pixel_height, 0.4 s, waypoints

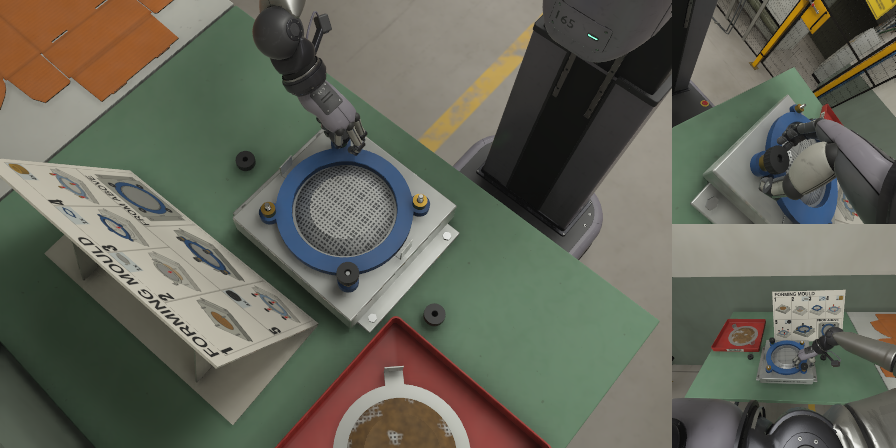R -21 899 538, 0 100 0, 74 0 -68, 47, tips 10 9 104, 20 68 105, 6 69 105, -8 34 55. Base. Camera 991, -3 92 39, 100 3 0

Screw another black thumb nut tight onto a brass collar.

R340133093500455500476t503513500i500488500m500487500r500500500
